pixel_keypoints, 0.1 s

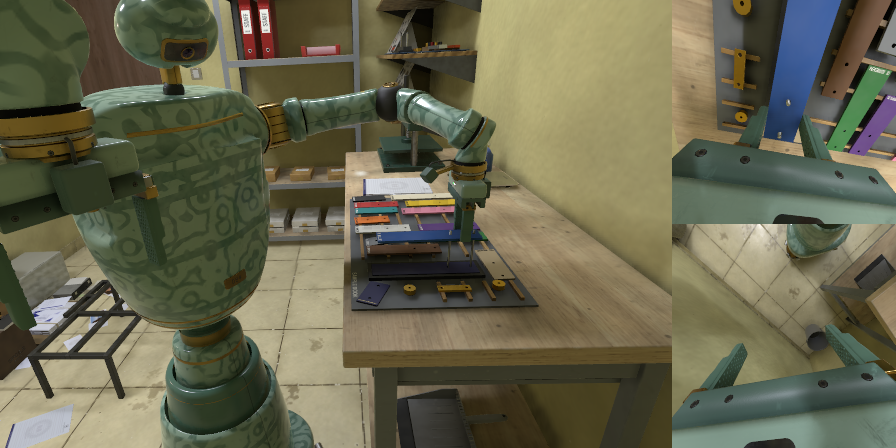R -223 51 362, 5 92 40, 56 -35 75, 110. L 271 14 833, 4 91 40, 3 -40 91, 44. Base. Camera 463, -5 -92 -40

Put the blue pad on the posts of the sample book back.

L629430501621503496627519506 B500500500
